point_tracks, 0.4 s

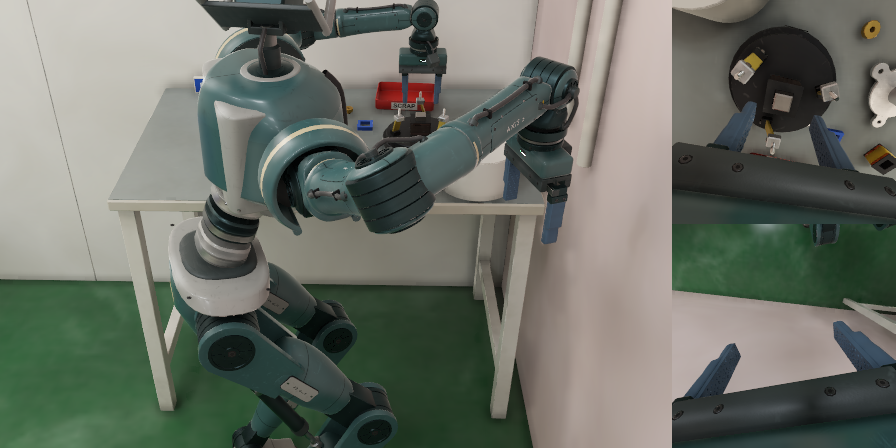R 288 -17 1172, 2 82 57, -29 -54 79, 110. L 206 -307 1913, 1 82 58, -100 -2 6, 64. Base. Camera 977, -2 -82 -57
0: (538.7, 140.7, 1.103)
1: (550.4, 235.9, 1.120)
2: (508.2, 189.5, 1.223)
10: (422.2, 50.1, 1.844)
11: (402.4, 96.4, 1.916)
12: (436.9, 96.9, 1.911)
base: (0.000, 0.000, 0.000)

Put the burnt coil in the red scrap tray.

0: (538.5, 140.7, 1.103)
1: (550.2, 235.8, 1.121)
2: (507.9, 189.4, 1.223)
10: (422.6, 58.5, 1.854)
11: (403.1, 104.3, 1.926)
12: (437.5, 104.8, 1.921)
